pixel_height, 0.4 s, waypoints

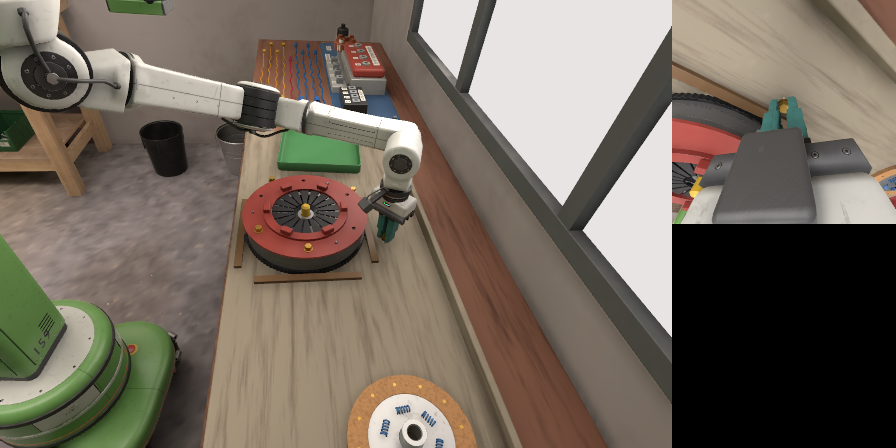R 160 635 662, 0 100 0, 76 0 -66, 13. Base. Camera 696, 4 68 73, 100 -6 0

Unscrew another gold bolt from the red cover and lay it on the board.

R385233061500500500511 B500500500
